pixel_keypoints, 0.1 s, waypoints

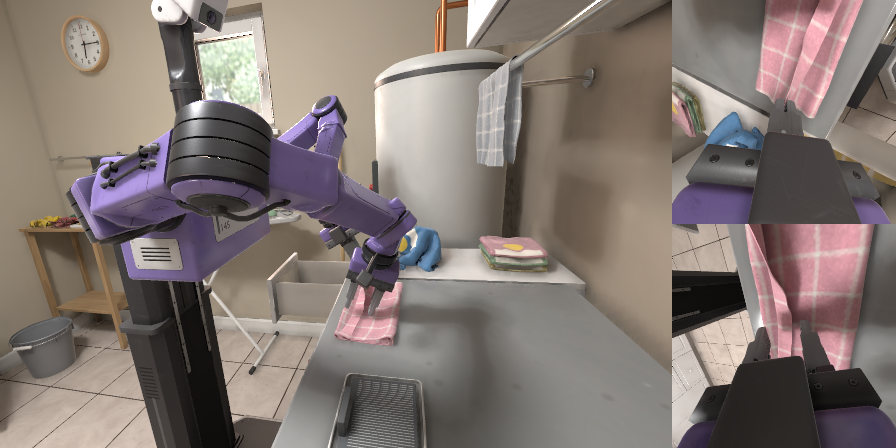R 53 173 657, -22 84 49, 95 30 -8, 41. L 65 97 775, 54 83 10, -81 48 33, 2. Base. Camera 1222, -6 -97 -25

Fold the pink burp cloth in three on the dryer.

R535553528506608531535622531 L499497501520559502529551499 B500500500
